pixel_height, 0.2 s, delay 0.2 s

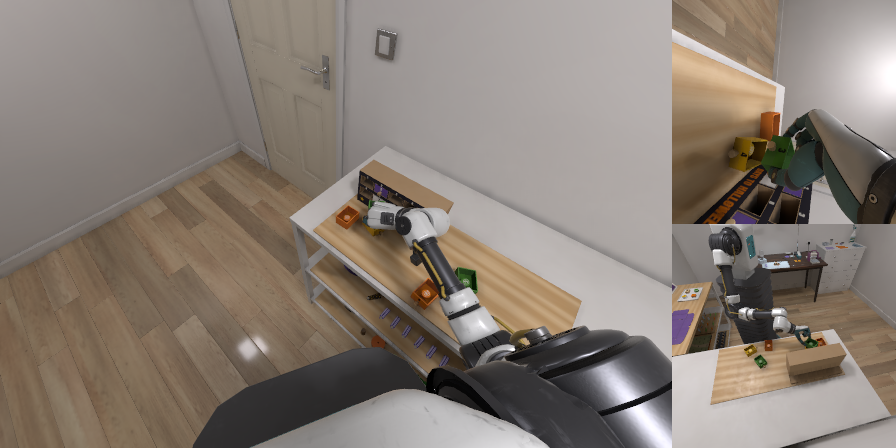R 130 646 535, 4 69 72, -100 0 5, 30, tips 15 15 124, 15 76 125, 7 45 62, -10 41 57, -22 41 51. Base. Camera 745, 0 78 62, 100 0 0

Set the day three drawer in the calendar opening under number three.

R377213114498549500484t501516498i501485497m500500500r500500500l501499501 B500500500
